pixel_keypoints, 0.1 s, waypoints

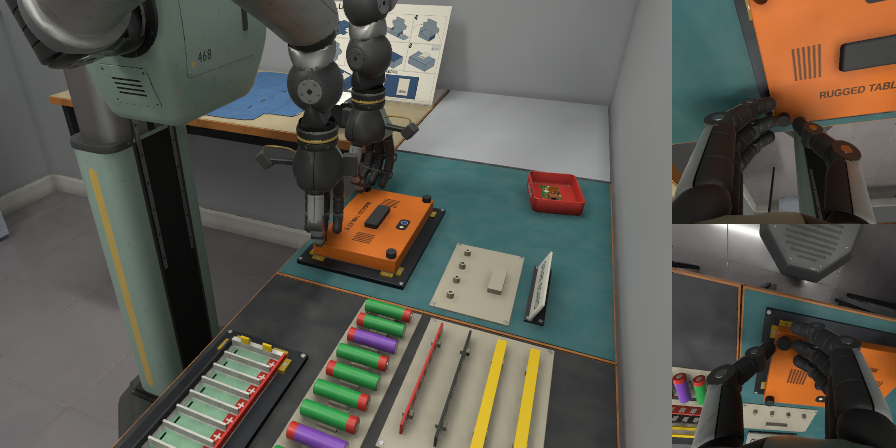R -23 9 807, 2 85 53, 13 -53 84, 19, tips 0 -19 145, 23 17 147, 0 18 146, -23 17 146. L 59 -83 963, 2 85 52, -62 42 -67, 19, tips 0 19 145, 23 -18 146, 0 -17 147, -23 -17 147. Base. Camera 467, -1 -86 -50

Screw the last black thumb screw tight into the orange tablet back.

R482407502484517507484501498t500505500i500494500m500495500r500495500 L531346501527440503532430500t500495500i500504500m500505500r500505500 B499500500
